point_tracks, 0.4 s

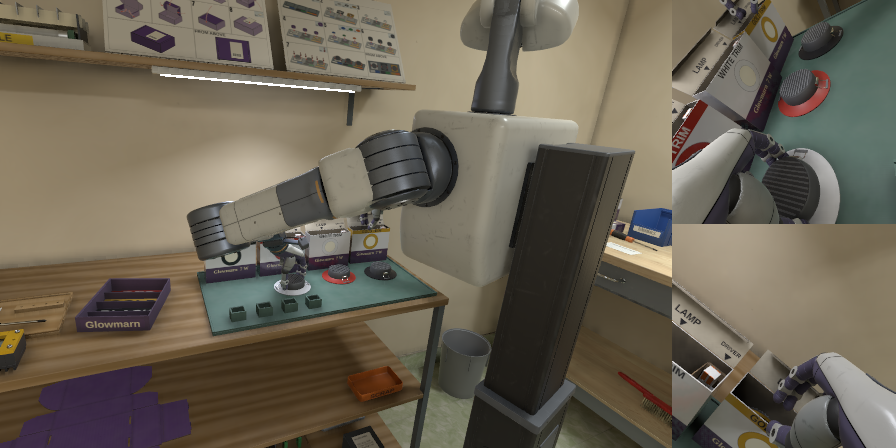R 113 0 1367, -23 83 50, -47 -55 69, 19, tips 16 30 124, 22 64 125, 6 64 125, -10 42 60, -22 40 54. L -133 173 1171, -7 95 31, -46 24 -85, 64, tips 15 -9 125, 23 -88 126, 5 -88 125, -10 -41 57, -22 -42 52. Camera 564, 7 -95 -31
0: (376.3, 193.7, 1.306)
1: (369.7, 226.1, 1.353)
2: (363.9, 220.1, 1.380)
3: (0.016, 0.030, 0.124)
4: (0.022, 0.064, 0.125)
5: (0.006, 0.064, 0.125)
6: (-0.010, 0.042, 0.060)
7: (-0.022, 0.040, 0.054)
10: (292.8, 243.0, 1.134)
11: (283.6, 285.0, 1.135)
12: (298.9, 274.8, 1.207)
13: (0.015, -0.009, 0.125)
14: (0.023, -0.088, 0.126)
15: (0.005, -0.088, 0.125)
16: (-0.010, -0.041, 0.057)
17: (-0.022, -0.042, 0.052)

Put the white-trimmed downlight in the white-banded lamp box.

0: (377.5, 187.6, 1.290)
1: (370.7, 220.7, 1.337)
2: (364.6, 214.6, 1.364)
3: (0.015, 0.030, 0.124)
4: (0.023, 0.064, 0.125)
6: (-0.010, 0.040, 0.064)
7: (-0.022, 0.040, 0.057)
10: (293.3, 232.2, 1.128)
11: (286.1, 273.9, 1.131)
12: (298.3, 266.2, 1.192)
13: (0.018, -0.052, 0.114)
14: (0.022, -0.065, 0.124)
15: (0.005, -0.064, 0.120)
16: (-0.010, -0.043, 0.055)
17: (-0.021, -0.042, 0.051)
